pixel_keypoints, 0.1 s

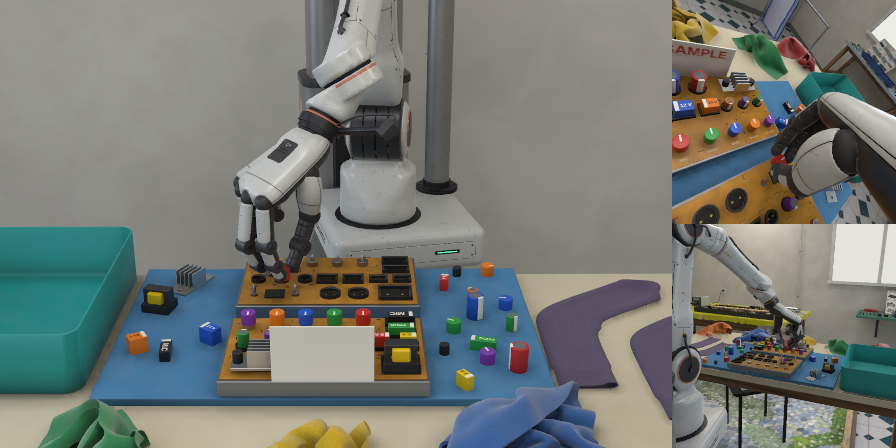R -75 58 1444, 1 93 38, -80 23 -55, 9, tips 21 52 176, 34 82 178, 9 83 178, -14 61 80, -31 59 72. Base. Camera 684, -1 -93 -37

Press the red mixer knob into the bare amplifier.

R461431516467543515459549516t503528489i497485494m499486494r500500500l501500500 B500500500
